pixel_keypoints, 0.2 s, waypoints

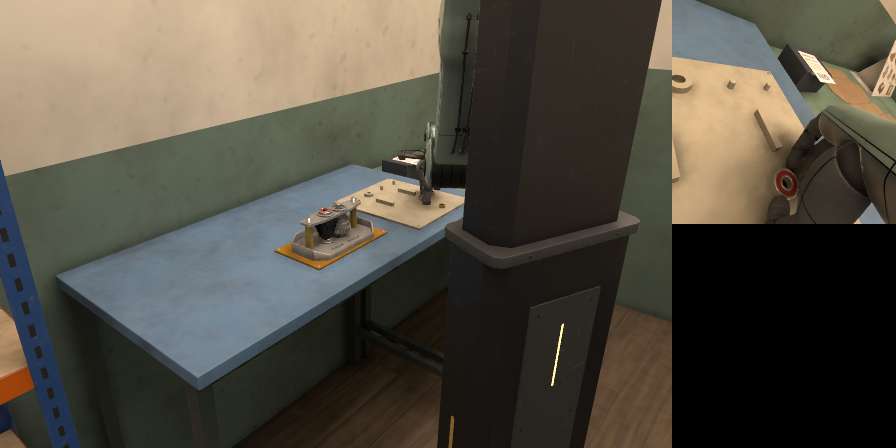R 262 -70 1618, 2 91 41, 7 -41 91, 22, tips 22 28 129, 22 85 130, 8 53 90, -13 48 80. Base. Camera 593, -2 -91 -40

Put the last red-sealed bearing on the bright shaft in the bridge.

R589406500588467503586462496t500509500i501490501m500500500r500500500 B500500500
